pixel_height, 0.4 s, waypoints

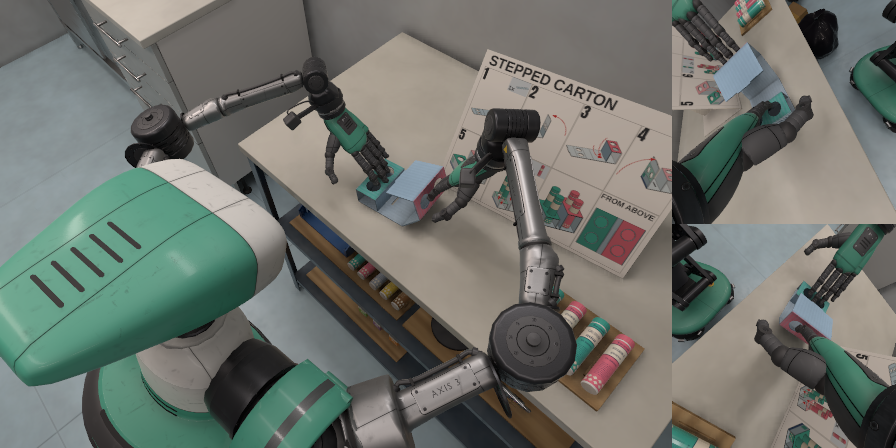R 190 755 530, 31 91 -28, -67 42 61, 61, tips 90 72 72, 27 143 96, 5 153 103, -18 145 98, -38 123 85. L -70 819 739, -22 96 17, -80 -27 54, 62, tips 90 -72 73, 26 -143 96, 5 -154 101, -17 -145 98, -39 -125 83. Base. Camera 878, -8 82 57, 99 10 0

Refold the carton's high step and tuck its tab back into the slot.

R459211096514500514501t500500500i500500500m499502496r500500500l500500499 L340163049502500506485t500500500i500500500m499512513r500500500l500500500 B500500500
